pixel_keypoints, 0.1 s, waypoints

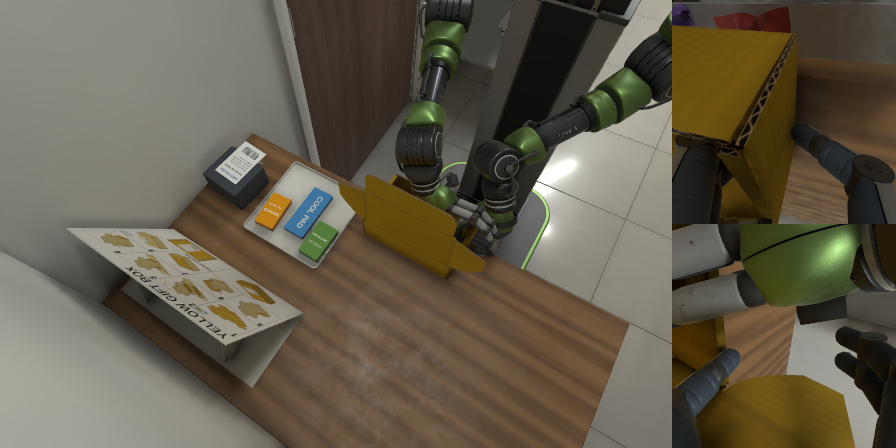R 282 35 912, 69 72 7, 43 -33 -84, 79, tips 0 -46 146, 12 50 147, -12 50 147. L 297 55 1015, -34 60 73, 75 64 -17, 11, tips 0 14 144, 12 -14 146, -12 -13 145. Base. Camera 979, -9 -46 -88

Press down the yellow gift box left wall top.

R595463506615536516655511495t500477497i500500500m500500500 L657488500632542500620527501t500503501i500497501m500497501 B500500500
